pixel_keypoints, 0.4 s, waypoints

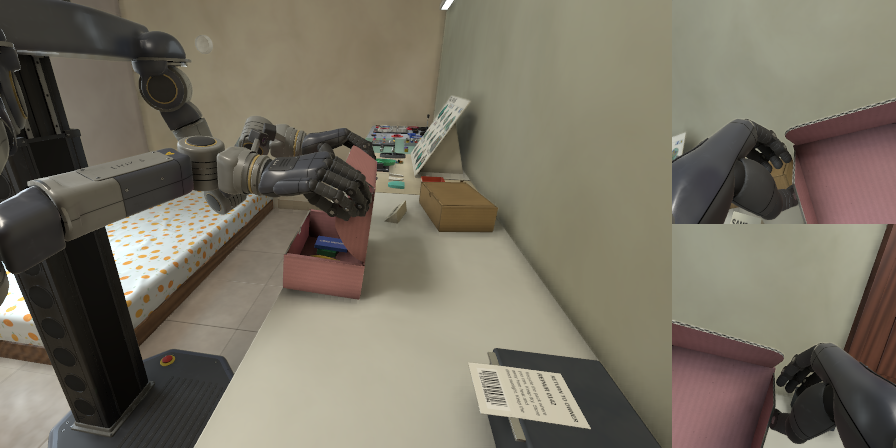R 26 -27 517, 73 60 33, 65 -44 -62, 28, tips 15 26 124, 21 69 125, 4 68 125, -13 70 122, -28 71 109. L 54 -113 713, 69 73 5, -73 68 5, 28, tips 15 -25 124, 21 -68 125, 4 -69 125, -12 -69 122, -27 -71 109. Base. Camera 1149, 1 -92 -39

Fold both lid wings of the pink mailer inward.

R472385462502484511537468495t501487500i500506500m500507500r500506500l500506500 L499348504513433496540411503t501512500i500493500m500494500r500494500l500494500 B500500500
